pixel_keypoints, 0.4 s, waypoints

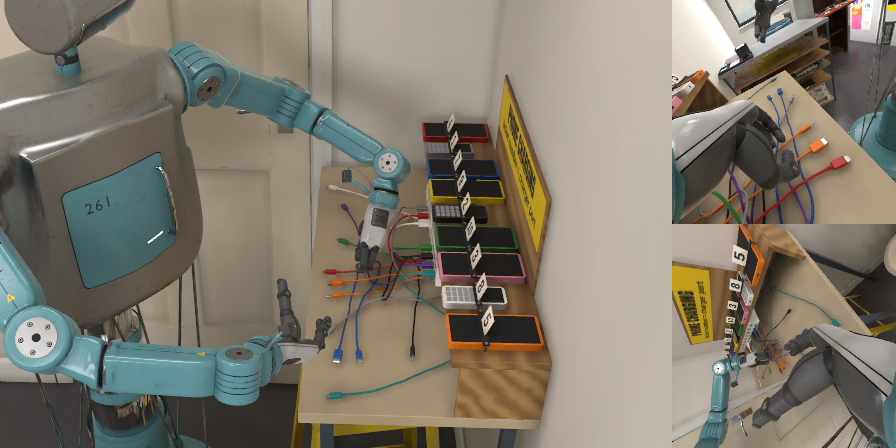R -54 136 1353, 8 -72 69, 58 60 55, 96, tips 15 -12 123, 21 106 124, 4 106 125. L 46 89 1699, -30 79 53, -2 -56 83, 7, tips 17 -31 107, 18 -63 108, 7 -43 75. Base. Camera 1072, 0 -83 -56

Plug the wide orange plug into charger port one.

R459709500t500500500 L526523510508581511509591515t500500500i500500500m500500500 B500500500
